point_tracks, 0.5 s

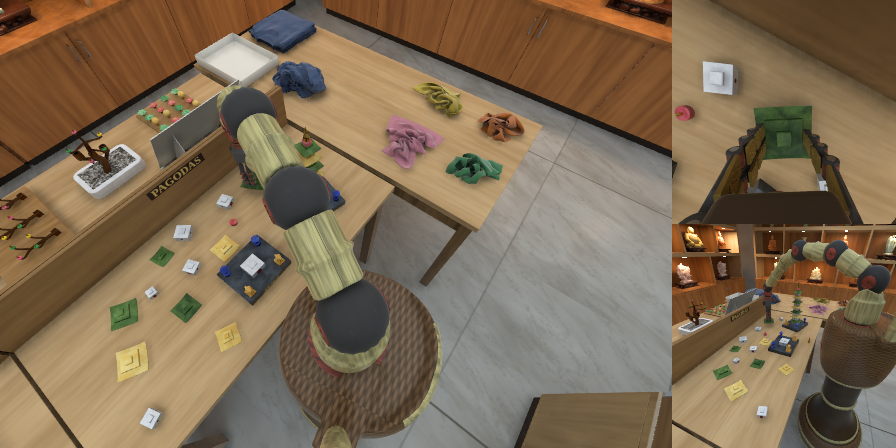R -334 -197 1238, 0 50 87, 15 -86 49, 57. Base. Camera 1830, 0 -49 -87
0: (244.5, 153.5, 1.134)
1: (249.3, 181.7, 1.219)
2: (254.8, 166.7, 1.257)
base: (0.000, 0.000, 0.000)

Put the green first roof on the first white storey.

0: (239.6, 171.0, 1.033)
1: (249.0, 199.4, 1.120)
2: (247.9, 184.6, 1.153)
